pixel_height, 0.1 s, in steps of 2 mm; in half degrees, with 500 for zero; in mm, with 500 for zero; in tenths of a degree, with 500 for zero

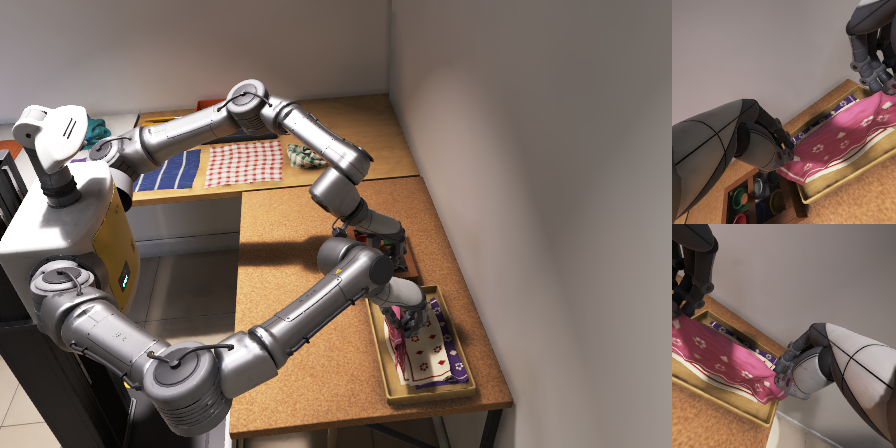R 100 850 730, 2 100 0, 100 -2 9, 0, tips 18 46 132, 25 61 134, 6 62 134, -11 59 131. L 81 846 902, 2 100 0, -100 2 -9, 0, tips 18 -47 133, 25 -60 135, 6 -58 134, -11 -54 131. Base. Camera 1805, -2 63 78, 100 4 0

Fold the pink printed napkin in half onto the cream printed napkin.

R395324478500500500500t500503499i500498499m500499500r500500500 L379264479500500500500t500494498i499506498m500501499r500500500 B500500500
